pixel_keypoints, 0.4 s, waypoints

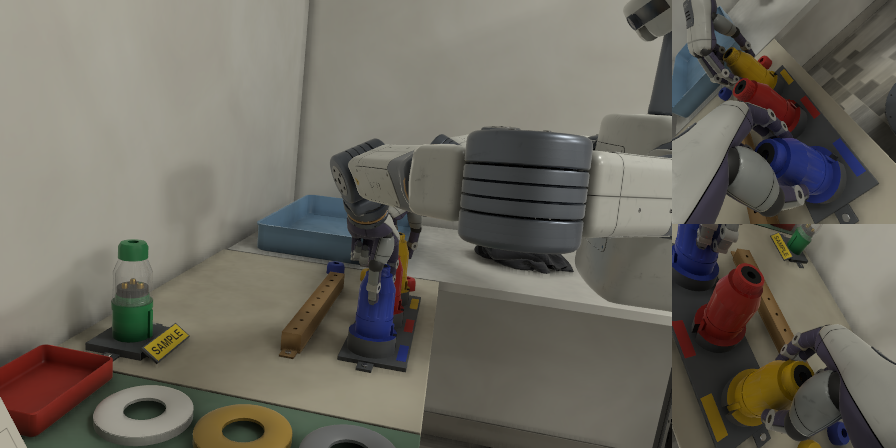R 116 57 1116, -10 97 21, -91 0 -42, 49, tips 15 14 124, 24 79 125, 6 78 125, -10 43 56, -22 42 51. L 66 102 886, -9 97 21, -31 18 -93, 50, tips 17 -14 125, 24 -78 125, 6 -78 126, -10 -43 57, -22 -42 52. Camera 1171, 9 -97 -21

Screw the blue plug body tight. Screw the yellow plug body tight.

R564453499571546477544538521t504510499i498494499m500494499r500500500l501500500 L549485501525597525556594478t494489498i499504499m501506499r500500499l500500500
